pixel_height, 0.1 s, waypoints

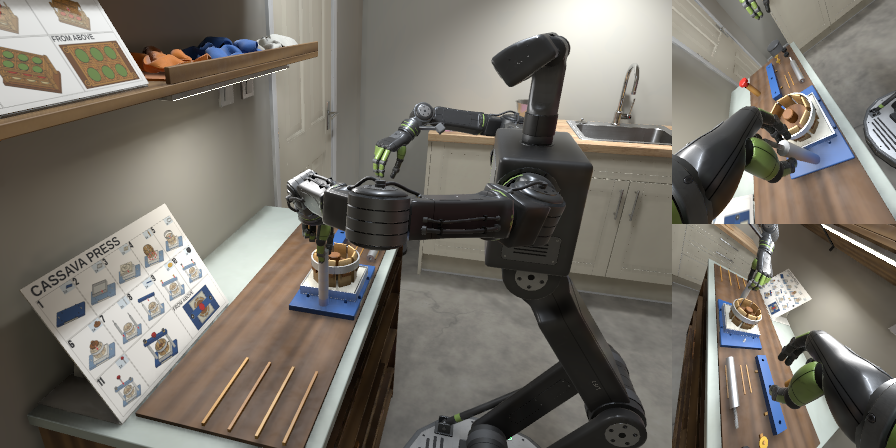R 159 456 1420, -22 96 -16, -75 -27 -60, 40, tips 15 19 124, 23 75 125, 7 75 125, -10 40 66, -21 40 59. L -27 527 1020, 0 100 -2, -16 -2 -99, 29, tips 15 -25 124, 24 -69 125, 7 -69 125, -10 -41 66, -21 -39 60. Base. Camera 699, 0 40 91, 100 0 0

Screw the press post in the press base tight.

R386173242500500500501t500500500i500501500r500501499l500500499 L322252172501463500501t500500500i500499500m500500500l499500500 B500501500
